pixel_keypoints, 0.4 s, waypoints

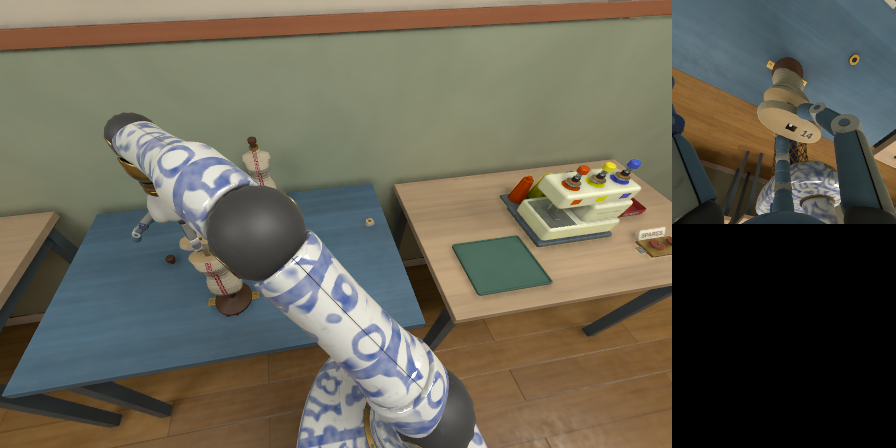R -322 30 636, 0 67 74, 99 -11 10, 95, tips 0 -111 127, 24 12 148, -26 13 149. Base. Camera 803, 0 -66 -76

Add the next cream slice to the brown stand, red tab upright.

R339474533339532530383524528t500500500i493499498m507499498 B500500500
